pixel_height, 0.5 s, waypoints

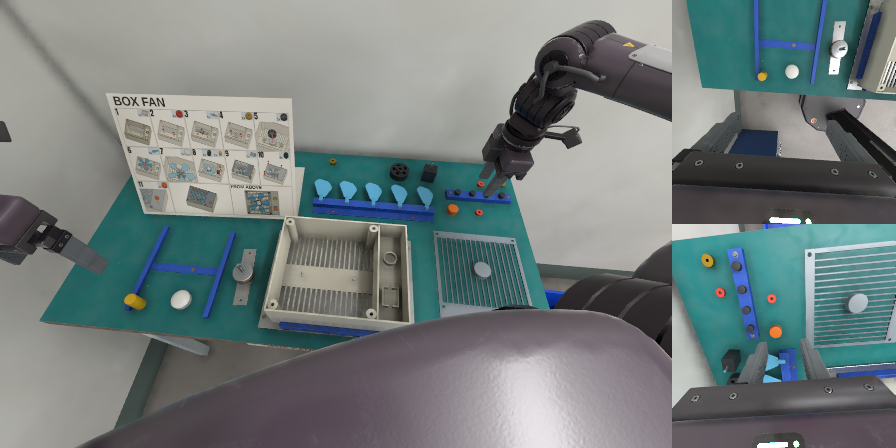R 345 502 428, -1 100 0, -11 0 -99, 41. L -381 354 166, 0 100 1, 99 0 -11, 110. Base. Camera 652, 0 85 53, 100 0 0

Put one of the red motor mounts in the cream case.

R488200062501500500493 L054258299 B501500500
